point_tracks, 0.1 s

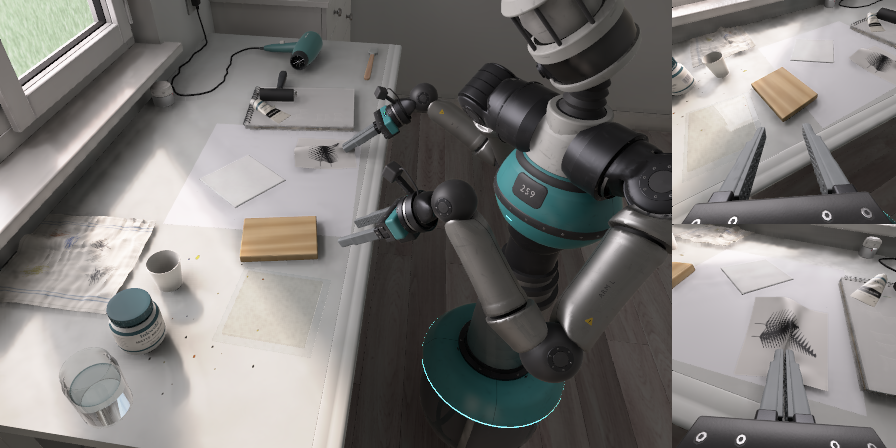R 31 -203 1319, -81 48 33, -9 -66 74, 2. L 33 14 943, -65 21 73, 51 -58 63, 50. Camera 756, 0 -74 -67
0: (385.7, 120.3, 1.279)
1: (347.3, 147.7, 1.311)
2: (346.4, 143.2, 1.327)
10: (400.7, 216.3, 0.856)
11: (361.6, 219.9, 0.965)
12: (343.1, 241.9, 0.920)

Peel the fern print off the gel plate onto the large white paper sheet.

0: (386.5, 122.2, 1.285)
1: (348.3, 149.9, 1.315)
2: (347.3, 144.8, 1.333)
10: (399.9, 215.7, 0.856)
11: (360.9, 219.8, 0.965)
12: (342.4, 241.6, 0.921)
